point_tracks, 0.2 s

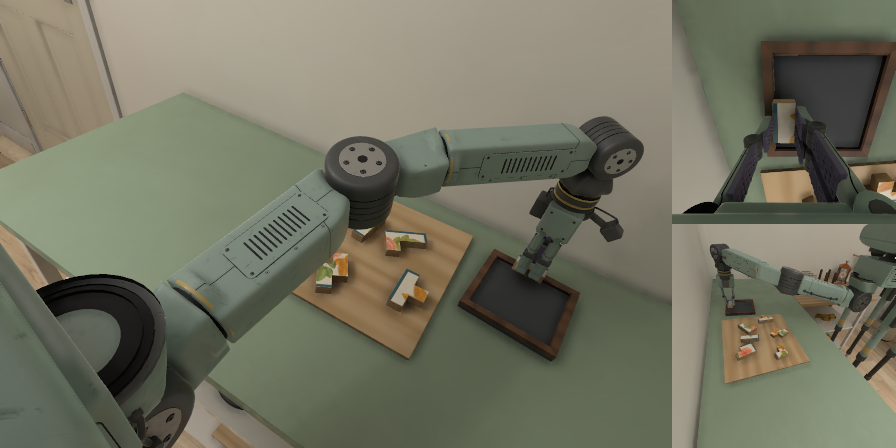R 364 70 750, -9 73 68, -60 50 -62, 27. Base. Camera 581, 9 -73 -68
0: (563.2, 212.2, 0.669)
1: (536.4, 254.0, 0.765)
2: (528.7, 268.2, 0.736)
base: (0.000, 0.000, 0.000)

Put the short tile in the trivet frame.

0: (561.3, 212.3, 0.671)
1: (534.4, 254.7, 0.765)
2: (527.5, 267.3, 0.739)
